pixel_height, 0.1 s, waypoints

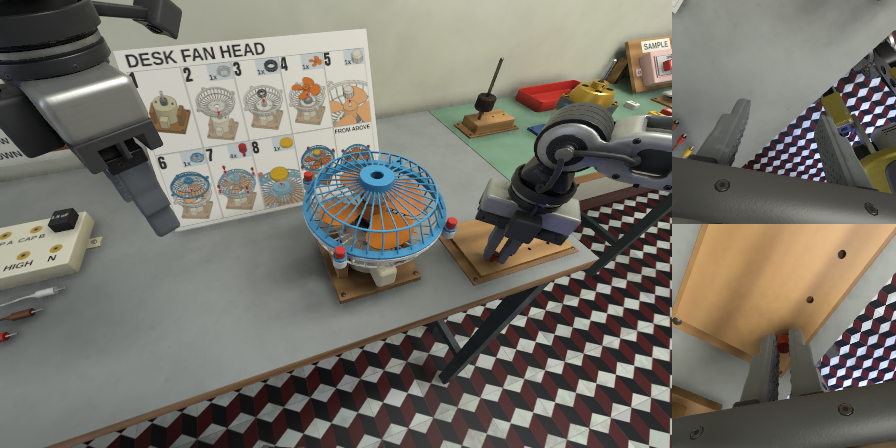R 261 380 290, 0 100 0, 90 0 -45, 11. L -178 187 201, 0 100 0, 75 0 -66, 58. Base. Head 2 47. Camera 414, 0 73 68, 100 0 0

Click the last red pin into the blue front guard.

R493221088500500500489 L144202227500500500500 B500500500 E499500
